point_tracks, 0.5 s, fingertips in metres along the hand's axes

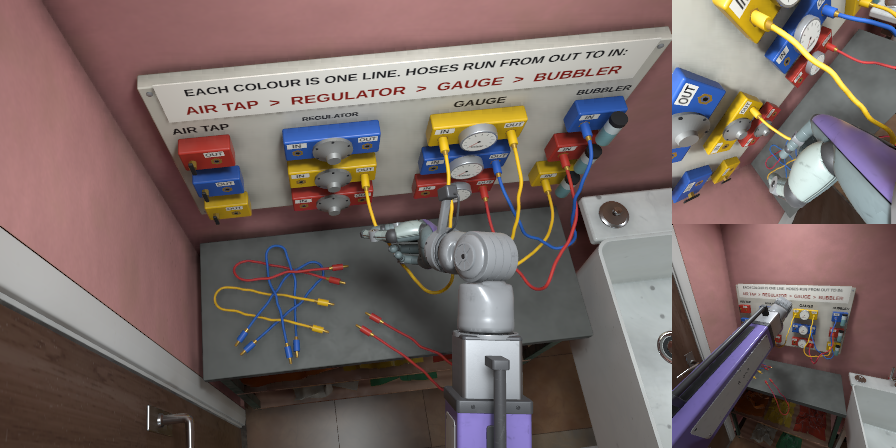R 62 14 968, -91 -1 41, 41 -12 90, 9, tips 15 27 122, 15 67 122, 7 36 87, -9 31 78, -18 32 70. Base. Camera 1277, 0 -40 -92
0: (444.9, 232.6, 0.918)
1: (369.4, 232.7, 0.955)
2: (375.8, 230.2, 0.981)
3 thumb: (0.015, 0.027, 0.122)
4 index: (0.015, 0.067, 0.122)
5 middle: (0.007, 0.036, 0.087)
6 ring: (-0.009, 0.031, 0.078)
7 little: (-0.018, 0.032, 0.070)
base: (0.000, 0.000, 0.000)

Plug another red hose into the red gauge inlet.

0: (429.9, 228.5, 0.916)
1: (358.3, 249.4, 0.954)
2: (363.0, 241.7, 0.979)
6 ring: (-0.009, 0.031, 0.079)
7 little: (-0.018, 0.032, 0.071)
